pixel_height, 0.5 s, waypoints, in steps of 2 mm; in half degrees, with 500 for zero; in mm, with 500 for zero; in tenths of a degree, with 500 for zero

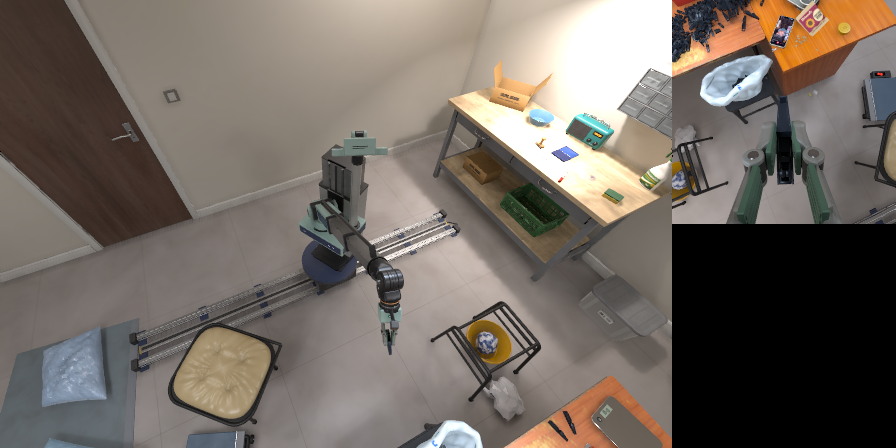R 180 1097 339, 3 80 -60, -100 0 -5, 14. Base. Camera 2321, 0 79 61, 100 0 0

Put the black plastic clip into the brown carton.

R388339612500500500493 B368574677
